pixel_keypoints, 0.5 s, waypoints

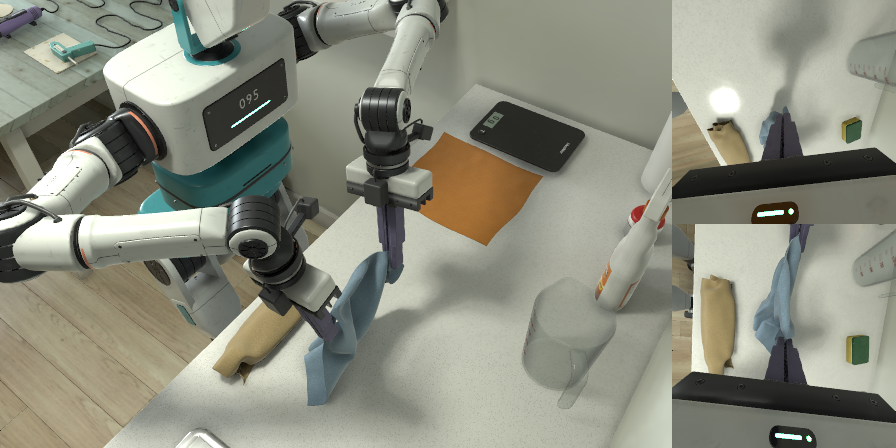R -15 159 923, 32 60 73, 74 32 -59, 3. L 94 56 1010, 10 85 52, 79 25 -56, 2. Base. Camera 1837, -3 -68 -74

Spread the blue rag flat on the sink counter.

R481515480512590469521596470 L571381485585485477576484475 B500500500
